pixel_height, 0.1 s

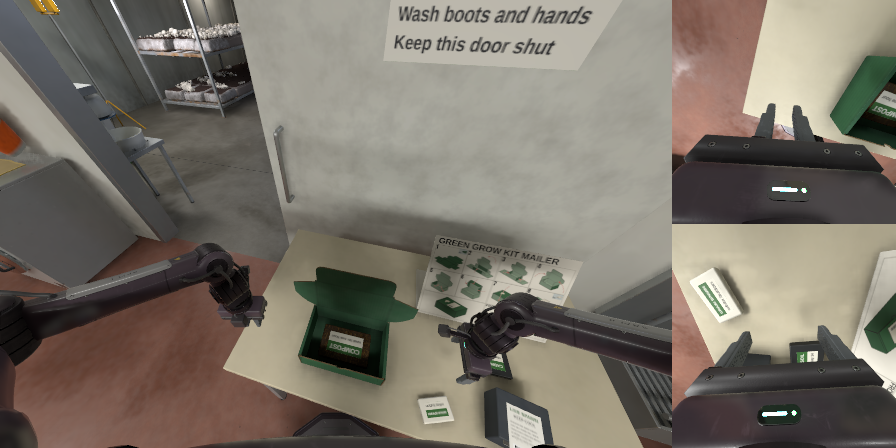R 351 728 181, 0 100 0, 22 1 98, 96. L -248 678 266, 0 100 0, 100 0 0, 24. Base. Head 0 45. Camera 819, 0 71 71, 100 0 0

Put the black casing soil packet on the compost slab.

R474357078500500500500 L252321141500500500500 B500500500 E500500
